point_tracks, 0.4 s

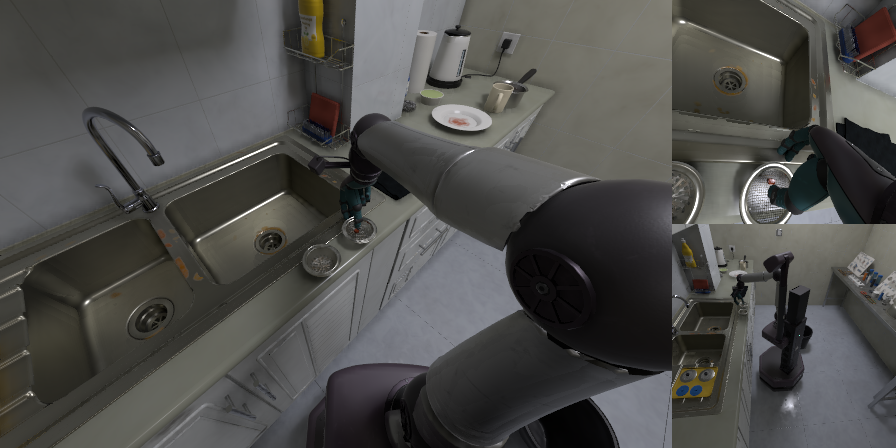R 44 -13 622, 11 88 46, -25 -43 87, 44, tips 15 18 124, 26 79 126, 7 76 125, -10 40 66, -21 39 59. Base. Head 2 48. Camera 1334, 0 -67 -74
0: (348.7, 170.8, 0.566)
1: (356.8, 223.4, 0.594)
2: (348.8, 212.8, 0.650)
3: (0.015, 0.018, 0.124)
4: (0.026, 0.079, 0.126)
5: (0.007, 0.076, 0.125)
6: (-0.010, 0.040, 0.066)
7: (-0.021, 0.039, 0.059)
base: (0.000, 0.000, 0.000)
head: (0.036, 0.839)

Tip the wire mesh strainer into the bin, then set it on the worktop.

0: (349.2, 160.0, 0.545)
1: (357.5, 214.8, 0.574)
2: (349.4, 205.1, 0.627)
3: (0.015, 0.019, 0.124)
4: (0.024, 0.076, 0.126)
5: (0.007, 0.075, 0.125)
